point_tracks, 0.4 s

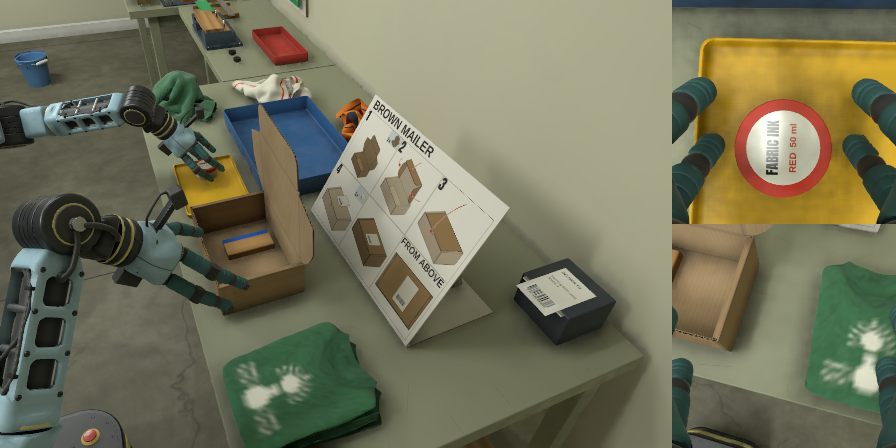R -180 60 715, 54 27 80, 62 52 -59, 112, tips 19 -66 131, 19 66 131, -19 66 131, -19 -66 131. L -313 -153 1248, 53 47 70, 40 60 -70, 73, tips 19 45 131, 19 -45 131, -19 -45 131, -19 45 131. Base. Camera 1579, 2 -77 -64
0: (136.5, 245.6, 0.619)
1: (187.9, 240.5, 0.754)
2: (231.4, 293.1, 0.676)
3: (0.019, -0.066, 0.131)
4: (0.019, 0.066, 0.131)
5: (-0.019, 0.066, 0.131)
6: (-0.019, -0.066, 0.131)
10: (172.3, 132.8, 1.163)
11: (213.4, 171.4, 1.215)
12: (205.1, 152.3, 1.280)
13: (0.019, 0.045, 0.131)
14: (0.019, -0.045, 0.131)
15: (-0.019, -0.045, 0.131)
16: (-0.019, 0.045, 0.131)
base: (0.000, 0.000, 0.000)

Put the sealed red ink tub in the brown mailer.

0: (136.8, 245.7, 0.620)
1: (188.1, 240.6, 0.754)
2: (231.6, 293.1, 0.676)
10: (172.4, 133.1, 1.163)
11: (212.4, 169.1, 1.223)
12: (206.1, 154.8, 1.272)
13: (0.019, 0.033, 0.131)
14: (0.019, -0.033, 0.131)
15: (-0.019, -0.032, 0.131)
16: (-0.019, 0.032, 0.131)
